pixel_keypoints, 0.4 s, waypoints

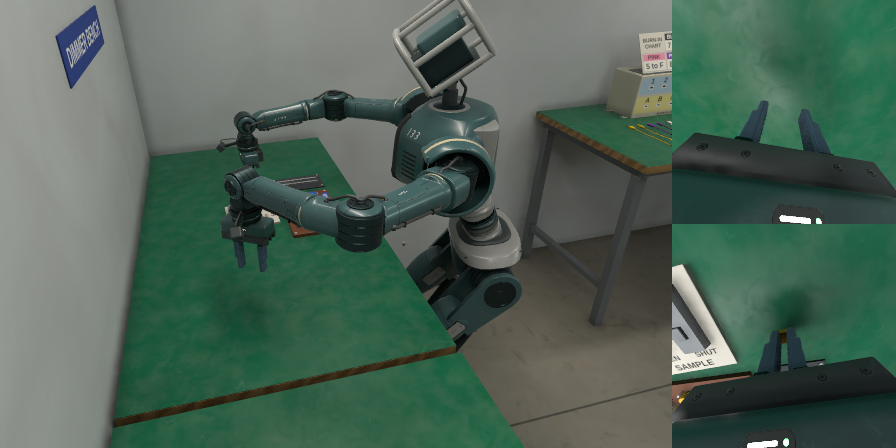R -282 -138 1698, 2 86 51, -31 -48 82, 10. L -195 93 1179, 2 86 50, -95 -14 27, 44. Base. Camera 1560, -2 -86 -50

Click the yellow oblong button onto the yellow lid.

R430378458434433462433428458 L411491500 B500500500
